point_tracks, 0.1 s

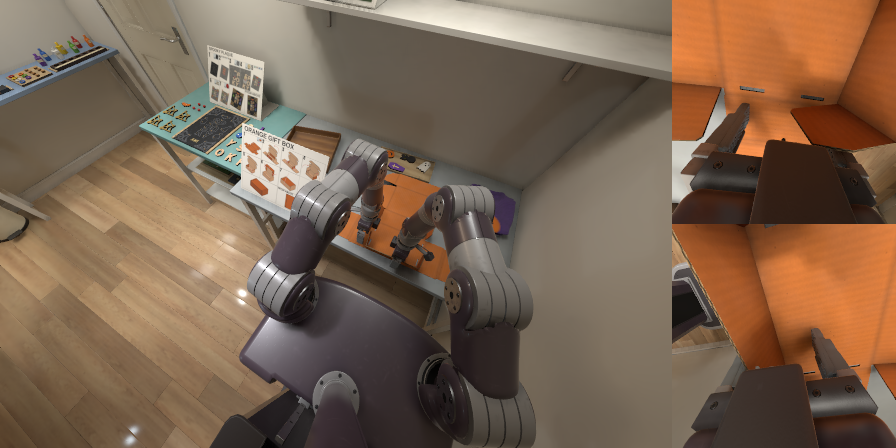R 243 131 888, -1 53 85, 48 -75 46, 75. L 125 32 958, 0 51 86, -48 75 -45, 93. Base. Camera 854, 0 -51 -86
0: (404.5, 242.3, 0.786)
1: (392.0, 265.9, 0.866)
2: (400.4, 246.5, 0.910)
10: (367.8, 215.2, 0.855)
11: (358.6, 240.9, 0.933)
12: (369.8, 220.6, 0.983)
base: (0.000, 0.000, 0.000)

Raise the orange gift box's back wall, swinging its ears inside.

0: (406.2, 238.1, 0.793)
1: (392.8, 264.1, 0.868)
2: (402.7, 241.2, 0.921)
10: (367.5, 216.1, 0.861)
11: (358.2, 241.8, 0.937)
12: (369.5, 221.6, 0.989)
